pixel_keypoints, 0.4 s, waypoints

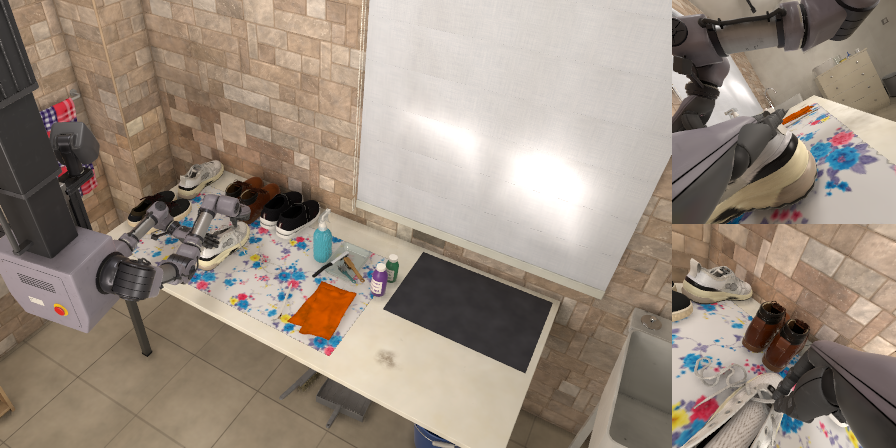R -420 -1 2299, -14 71 69, 30 -64 71, 0, tips 13 42 125, 21 50 126, 5 45 63, -12 43 55, -28 40 51. L -564 130 2242, 39 86 33, -85 19 50, 32, tips 56 -104 74, 31 -149 90, 5 -153 102, -20 -145 98, -45 -127 79. Base. Camera 2333, 2 -77 -64

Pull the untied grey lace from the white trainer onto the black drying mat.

R400466497399499497401495497t502510497i499491497m500500501r500501500l500500500 L349513502358552500365550504t491497500i492503501m500500500r510516515l502499496 B500500500
